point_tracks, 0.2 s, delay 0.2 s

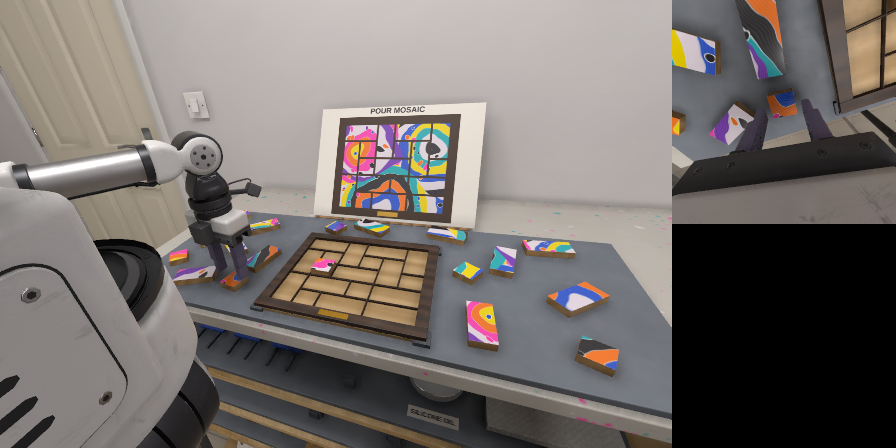R -202 84 596, 9 88 46, 86 16 -48, 48. Base. Camera 389, -9 -88 -47
0: (213.3, 210.8, 0.540)
1: (218.2, 262.8, 0.612)
2: (243.1, 270.8, 0.580)
base: (0.000, 0.000, 0.000)

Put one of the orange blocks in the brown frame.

0: (215.5, 219.9, 0.549)
1: (220.1, 270.1, 0.621)
2: (244.7, 278.4, 0.589)
